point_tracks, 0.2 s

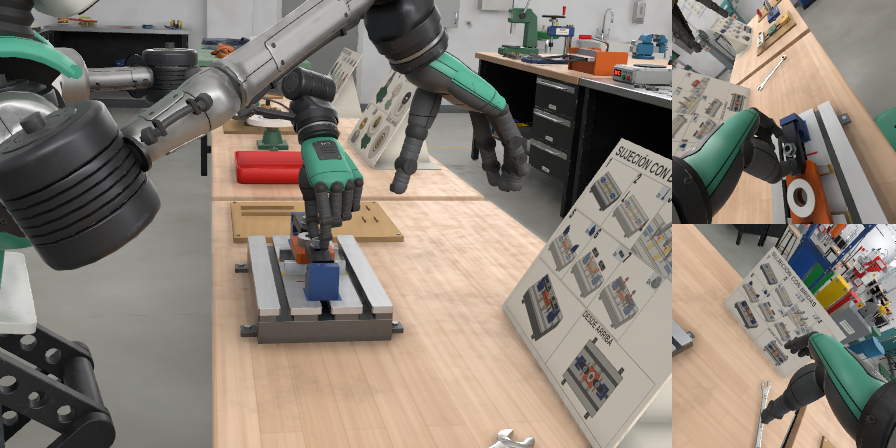R 117 -46 833, -4 96 28, 92 -7 39, 96, tips 15 -12 123, 21 106 124, 4 106 125, -13 107 122, -28 104 102. L -24 16 1150, -4 96 28, -36 -27 89, 16, tips 15 -25 124, 15 -69 126, 7 -43 70, -10 -40 60, -22 -40 56. Base. Camera 437, 4 -96 -27
0: (459.6, 59.2, 0.800)
1: (399.5, 181.2, 0.810)
2: (497.2, 175.3, 0.856)
3: (0.015, -0.012, 0.123)
4: (0.021, 0.106, 0.124)
5: (0.004, 0.106, 0.125)
6: (-0.013, 0.107, 0.122)
7: (-0.028, 0.104, 0.102)
10: (320.9, 151.0, 1.116)
11: (313.8, 231.0, 1.166)
12: (322.4, 238.3, 1.134)
13: (0.015, -0.025, 0.124)
14: (0.015, -0.069, 0.126)
15: (0.007, -0.043, 0.070)
16: (-0.010, -0.040, 0.060)
17: (-0.022, -0.040, 0.056)
base: (0.000, 0.000, 0.000)

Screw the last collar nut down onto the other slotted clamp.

0: (459.6, 59.3, 0.800)
1: (399.5, 181.4, 0.810)
2: (497.2, 175.5, 0.856)
10: (321.1, 150.0, 1.115)
11: (309.1, 231.0, 1.160)
12: (327.1, 236.8, 1.135)
15: (0.006, -0.043, 0.074)
16: (-0.010, -0.041, 0.063)
17: (-0.022, -0.040, 0.058)
